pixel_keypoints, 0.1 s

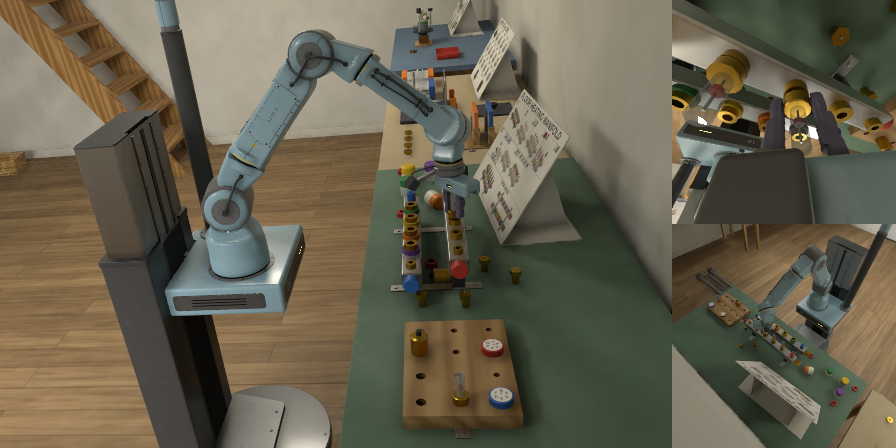R 261 -36 1439, 12 89 45, 53 32 -78, 26. Base. Camera 1591, -11 -89 -44

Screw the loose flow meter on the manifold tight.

R613402501614472495615478508 B500500500
